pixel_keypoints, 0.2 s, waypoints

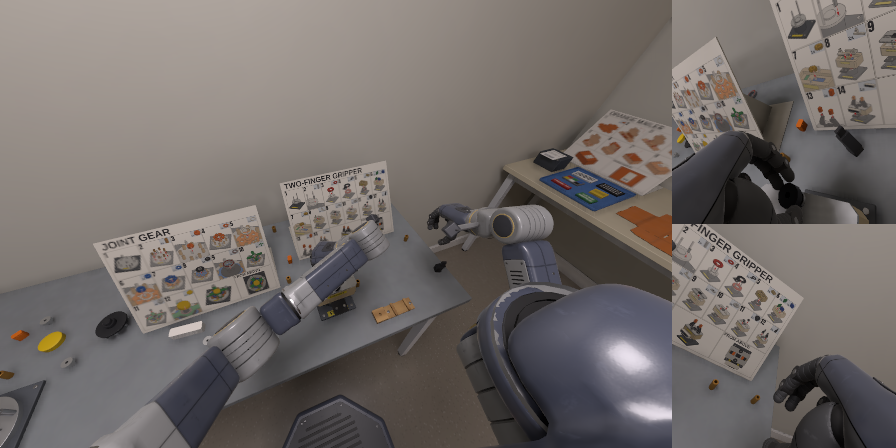R 286 26 632, -4 56 82, -17 -82 55, 35, tips 15 22 124, 24 72 126, 6 72 125, -10 40 66, -21 39 60. L -21 129 677, 0 69 72, 87 35 -34, 24, tips 16 -29 123, 23 -68 124, 6 -68 124, -10 -40 65, -21 -39 58. Base. Head -20 46. Camera 725, 0 -70 -72

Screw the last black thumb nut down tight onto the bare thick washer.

R620473499605527496595498503t500500500m500500500r500500500l501500499 L491524500500568497484557503t500508501i500497501m500496501r500500501l500500501 B500500500
